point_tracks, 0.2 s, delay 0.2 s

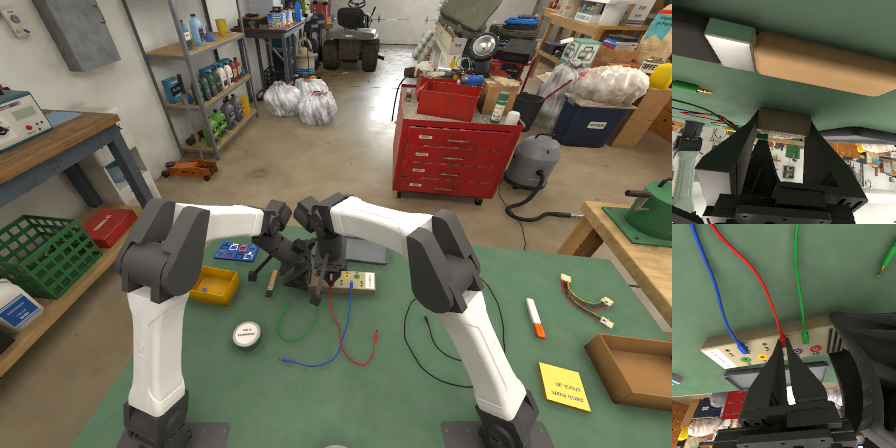R -13 152 759, 3 55 84, -100 -5 7, 7. L -83 153 800, 69 58 43, 8 -66 75, 60. Camera 654, 0 -75 -66
0: (327.4, 261.0, 0.658)
1: (335.0, 281.4, 0.758)
2: (324.9, 280.8, 0.760)
10: (270.7, 255.5, 0.748)
11: (307.1, 267.2, 0.830)
12: (302.7, 290.3, 0.770)

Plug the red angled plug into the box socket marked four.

0: (326.8, 259.8, 0.658)
1: (337.2, 280.4, 0.757)
2: (321.3, 279.3, 0.760)
10: (270.6, 255.1, 0.748)
11: (307.2, 264.7, 0.837)
12: (302.0, 292.1, 0.766)
